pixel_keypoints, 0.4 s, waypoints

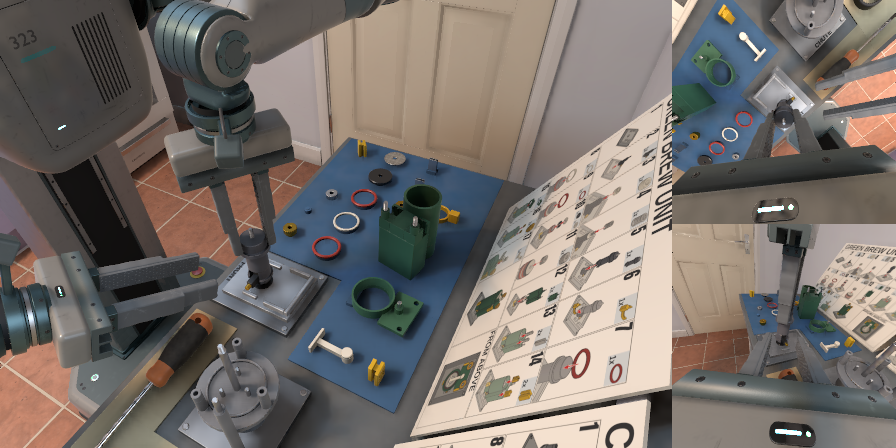R -175 66 591, 78 -16 61, 58 55 -60, 46. L -110 19 614, 4 72 70, -92 31 -26, 33. Camera 538, -4 -72 -70

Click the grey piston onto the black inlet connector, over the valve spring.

R259614500352553500373602500 L401425518403539517433523513
